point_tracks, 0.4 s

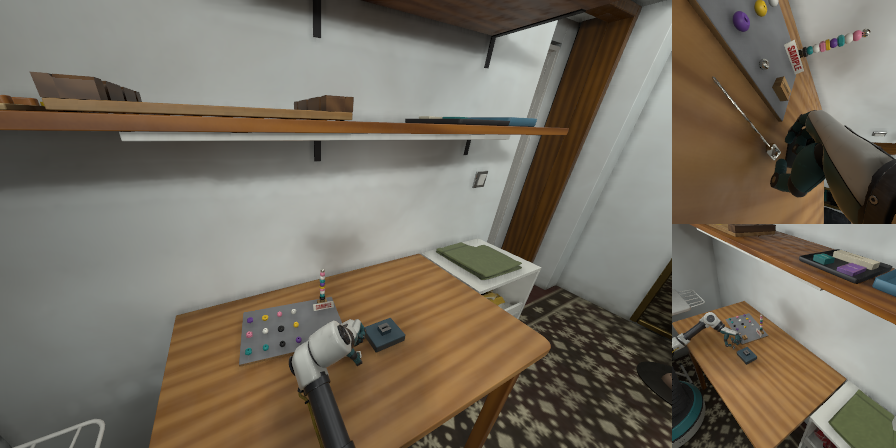R 64 369 681, 52 75 41, -13 -40 91, 15, tips 17 26 106, 17 69 108, 7 43 74, -10 40 66, -22 39 59. Base. Camera 628, 3 -92 -40
0: (335.6, 326.3, 0.632)
1: (358.3, 355.5, 0.665)
2: (355.7, 344.7, 0.697)
3: (0.017, 0.026, 0.106)
4: (0.017, 0.069, 0.108)
5: (0.007, 0.043, 0.074)
6: (-0.010, 0.040, 0.066)
7: (-0.022, 0.039, 0.059)
base: (0.000, 0.000, 0.000)

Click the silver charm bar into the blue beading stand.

0: (335.7, 329.0, 0.636)
1: (358.3, 358.0, 0.669)
2: (355.6, 347.0, 0.701)
3: (0.017, 0.026, 0.107)
7: (-0.021, 0.039, 0.059)
